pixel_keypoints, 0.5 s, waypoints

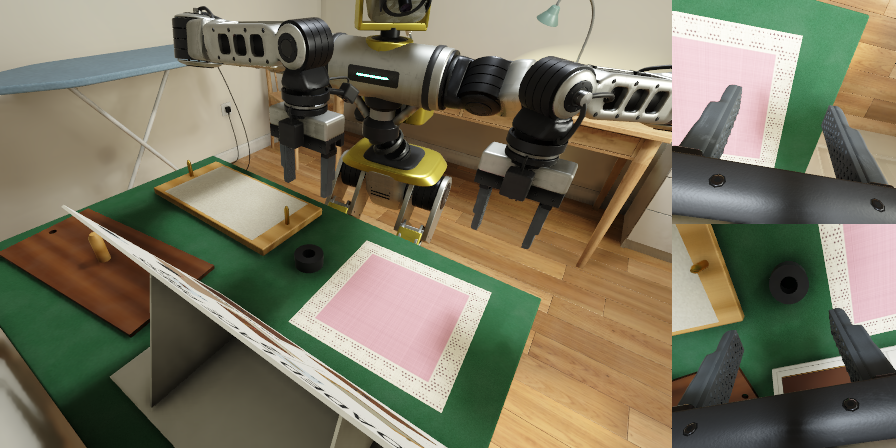R -48 -71 599, -3 81 59, 80 37 -47, 69. L 253 9 542, -3 81 59, 80 37 -47, 65. Base. Camera 474, 3 -81 -59

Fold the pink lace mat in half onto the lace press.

R484360499478450500490476497 L682430467669555466643520475 B500500500
